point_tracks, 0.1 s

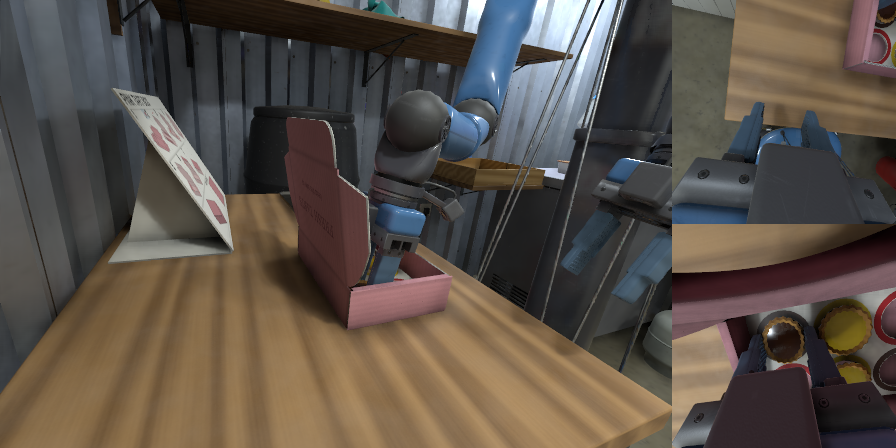R 40 86 433, -26 93 24, -36 -33 87, 46. L 288 56 340, -49 85 21, -32 -40 86, 45. Base. Camera 1068, 7 -94 -32
0: (389.9, 202.7, 0.404)
1: (375.0, 297.2, 0.405)
2: (353.9, 273.6, 0.462)
10: (678.2, 177.5, 0.314)
11: (570.0, 259.2, 0.368)
12: (632.9, 291.7, 0.312)
base: (0.000, 0.000, 0.000)

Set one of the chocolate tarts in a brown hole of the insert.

0: (389.8, 202.9, 0.404)
1: (376.4, 298.9, 0.402)
2: (353.0, 272.6, 0.465)
10: (678.3, 177.4, 0.314)
11: (570.0, 259.1, 0.368)
12: (633.0, 291.6, 0.312)
